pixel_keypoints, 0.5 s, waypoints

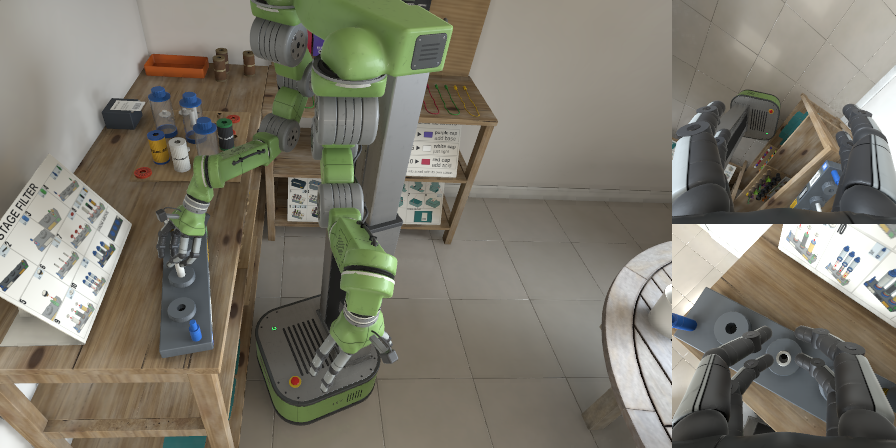R -418 87 1095, -46 84 28, -68 -54 49, 24, tips 19 -20 147, 18 20 146, -18 21 147, -18 -21 146. L 30 258 819, -8 73 68, -81 35 -47, 126, tips 18 74 147, 18 -74 147, -18 -74 147, -18 74 147. Base. Camera 965, 8 -73 -68

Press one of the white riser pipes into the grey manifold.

R355499513342562514335551510t500503499i500498499m500497499r500503500 L522646500483729500543672500 B500500500
